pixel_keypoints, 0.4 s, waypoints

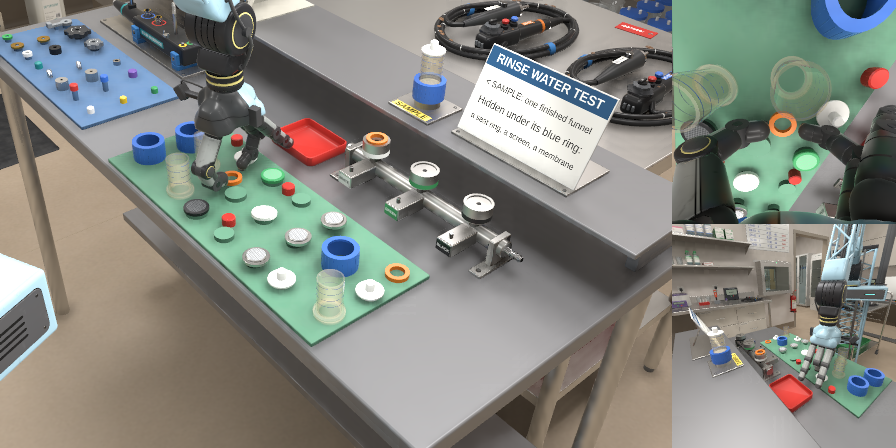R -179 -85 1353, -2 78 63, 53 -53 66, 35, tips 0 -30 158, 30 122 160, 0 28 160, -30 124 158. Camera 1626, 4 -80 -60

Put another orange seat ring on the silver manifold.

R392339501388437504404419498t500504500i500503497m500494500r500501499
